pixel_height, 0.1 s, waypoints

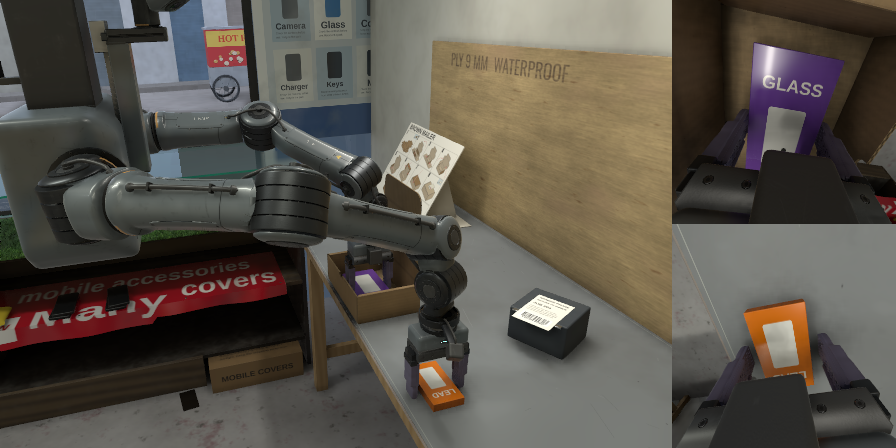R 161 624 756, 0 100 0, 96 0 29, 82. L 62 612 1108, 0 100 0, -96 0 -29, 83. Base. Camera 637, -1 37 93, 100 3 0

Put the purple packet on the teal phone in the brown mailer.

R434382013500501499472 L368284025499500499511 B500500500
